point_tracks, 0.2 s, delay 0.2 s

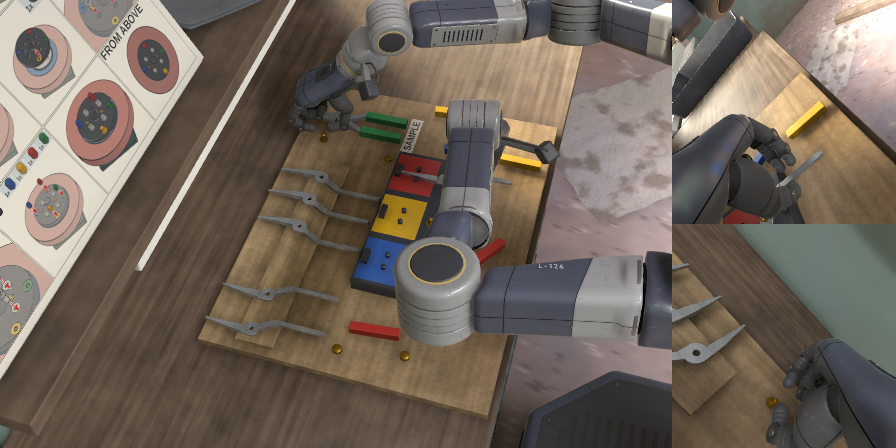R -24 -156 1513, 5 64 77, -100 -1 7, 9, tips 18 30 107, 18 64 108, 6 43 74, -10 40 66, -21 39 59. L 231 -82 1407, -4 61 79, -38 72 -58, 18, tips 15 -31 125, 23 -63 125, 6 -63 126, -10 -40 66, -22 -39 59. Base. Camera 1094, -5 -64 -77
0: (316.2, 75.9, 1.421)
1: (329.1, 130.3, 1.512)
2: (312.1, 130.2, 1.514)
3: (0.018, 0.030, 0.107)
4: (0.018, 0.064, 0.108)
5: (0.006, 0.043, 0.074)
6: (-0.010, 0.040, 0.066)
7: (-0.021, 0.039, 0.059)
10: (495.9, 116.8, 1.312)
11: (478.8, 179.2, 1.396)
12: (485.5, 162.7, 1.418)
13: (0.015, -0.031, 0.125)
14: (0.023, -0.063, 0.125)
15: (0.006, -0.063, 0.126)
16: (-0.010, -0.040, 0.066)
17: (-0.022, -0.039, 0.059)
base: (0.000, 0.000, 0.000)

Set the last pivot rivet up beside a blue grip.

0: (317.0, 83.7, 1.434)
1: (330.1, 136.8, 1.525)
2: (313.3, 136.8, 1.528)
5: (0.006, 0.044, 0.074)
7: (-0.022, 0.039, 0.059)
10: (497.5, 107.4, 1.299)
11: (480.1, 171.1, 1.382)
12: (486.9, 154.4, 1.404)
14: (0.023, -0.064, 0.125)
15: (0.006, -0.063, 0.125)
17: (-0.021, -0.039, 0.059)
